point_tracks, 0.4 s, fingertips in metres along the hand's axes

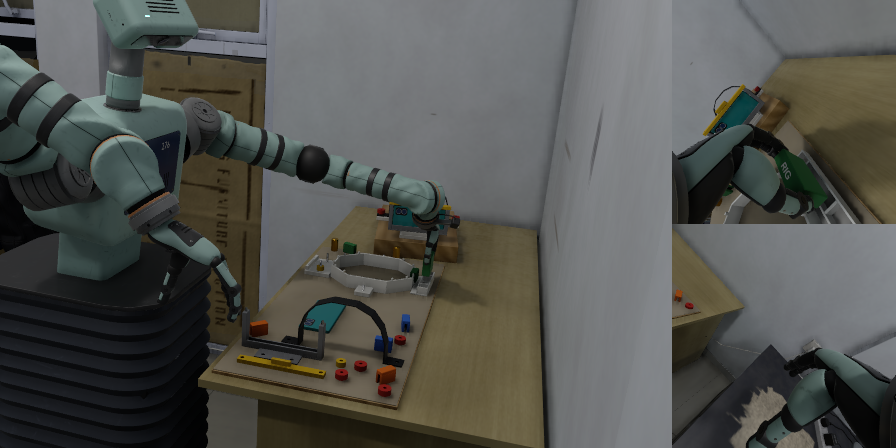R -177 103 888, -6 95 31, 96 14 -23, 81, tips 13 -10 103, 18 89 104, 3 90 105. L 235 81 1741, -7 95 30, -28 27 -92, 55, tips 13 -4 104, 17 -72 105, 3 -72 105. Base. Camera 685, 6 -95 -30
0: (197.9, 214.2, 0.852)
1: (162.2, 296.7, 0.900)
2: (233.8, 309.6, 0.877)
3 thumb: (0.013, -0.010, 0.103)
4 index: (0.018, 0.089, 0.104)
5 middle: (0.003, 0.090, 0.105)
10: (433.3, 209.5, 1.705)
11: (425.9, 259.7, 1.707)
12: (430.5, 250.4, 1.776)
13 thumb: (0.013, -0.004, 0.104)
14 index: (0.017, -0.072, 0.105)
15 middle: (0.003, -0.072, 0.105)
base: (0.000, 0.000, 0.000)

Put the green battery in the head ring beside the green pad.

0: (197.7, 214.2, 0.851)
1: (162.0, 296.6, 0.900)
2: (233.7, 309.5, 0.877)
10: (433.0, 213.0, 1.709)
11: (425.9, 262.2, 1.717)
12: (429.6, 254.6, 1.772)
13 thumb: (0.013, -0.018, 0.104)
14 index: (0.018, -0.063, 0.105)
15 middle: (0.003, -0.067, 0.104)
